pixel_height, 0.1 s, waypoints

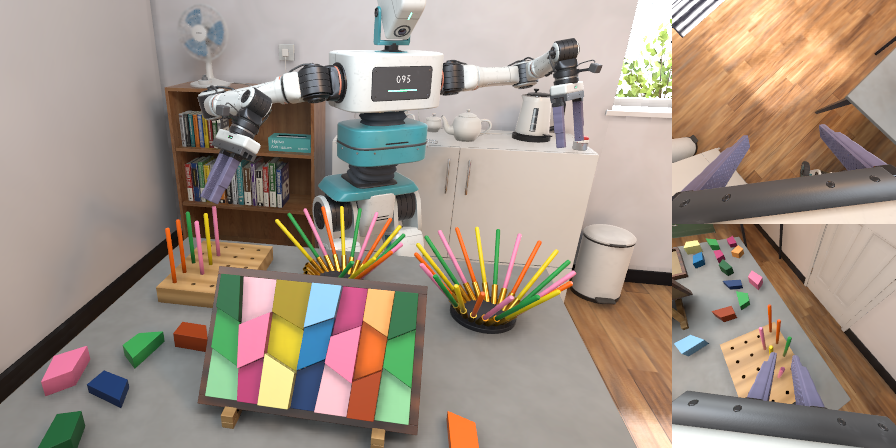R -304 392 1088, -42 82 -40, -70 0 72, 28. L 708 307 1387, 18 97 -19, -72 0 -70, 128. Base. Camera 598, 1 39 92, 100 -1 0

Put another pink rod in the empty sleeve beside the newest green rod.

R210195206500500500500 L569139291 B500500500
